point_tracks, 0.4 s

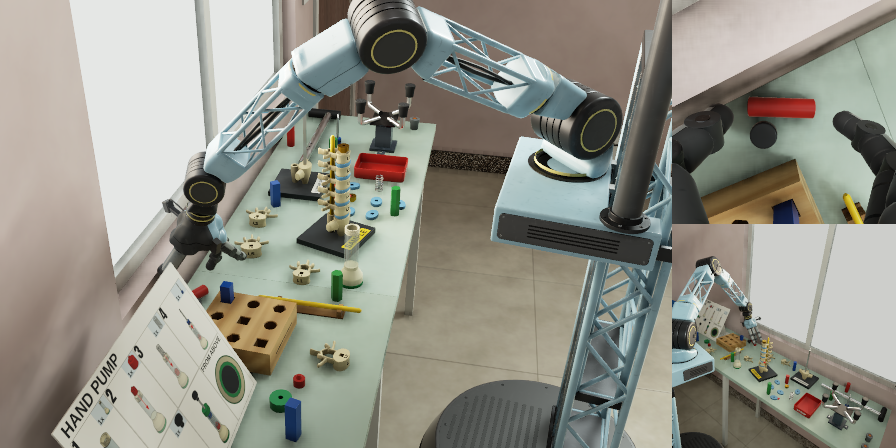R -318 109 1645, -23 71 66, 65 -39 65, 93, tips 0 -60 176, 30 122 159, 0 57 178, -30 122 159. Camera 1815, 2 -86 -51
0: (196.1, 234.4, 1.566)
1: (169.6, 284.3, 1.608)
2: (209.7, 261.8, 1.682)
3: (0.000, -0.060, 0.176)
4: (0.030, 0.122, 0.159)
5: (0.000, 0.057, 0.178)
6: (-0.030, 0.122, 0.159)

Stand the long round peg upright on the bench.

0: (197.6, 247.5, 1.583)
1: (171.1, 296.6, 1.625)
2: (211.1, 273.6, 1.699)
3: (0.000, -0.059, 0.176)
4: (0.030, 0.125, 0.157)
5: (0.000, 0.058, 0.178)
6: (-0.030, 0.125, 0.157)
